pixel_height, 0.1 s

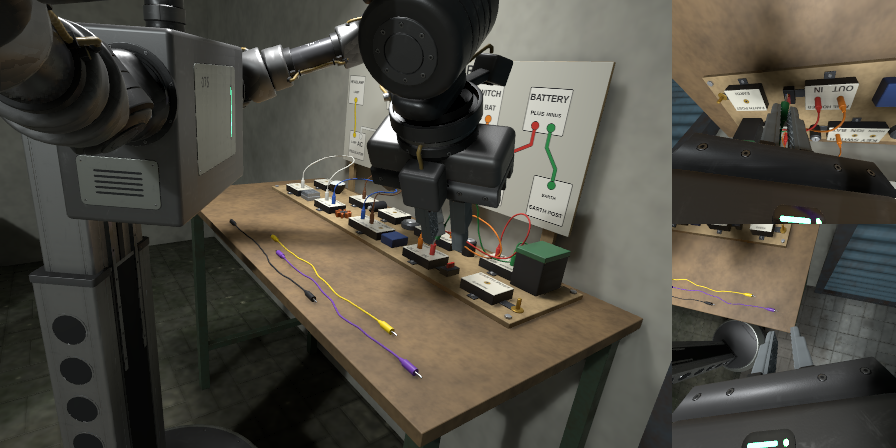R 119 141 400, 29 85 44, 84 0 -54, 20. L 235 291 848, 33 94 0, -18 7 98, 11. Base. Camera 415, 2 33 94, 100 -6 0

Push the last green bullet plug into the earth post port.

R444232274500500500500 L463233127508508466489 B500500500
